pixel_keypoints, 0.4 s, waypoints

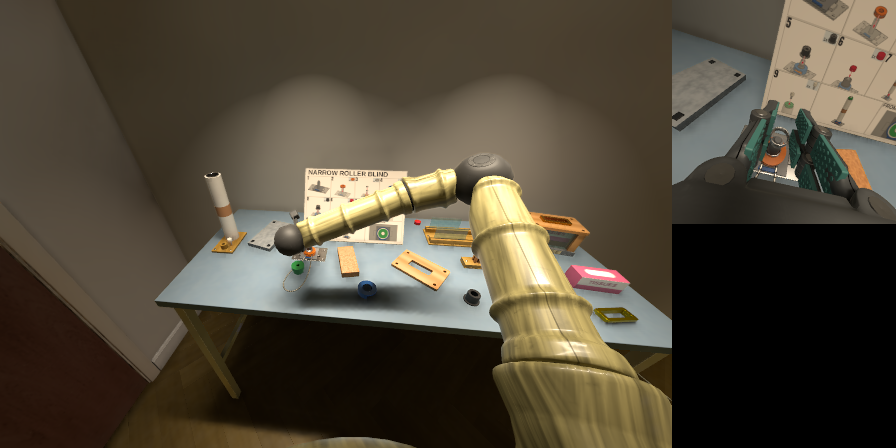R -106 37 841, 8 -3 100, 100 6 -8, 25. Head -11 34. Camera 607, 0 -83 -56

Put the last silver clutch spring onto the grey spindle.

R464525517467520514476520515
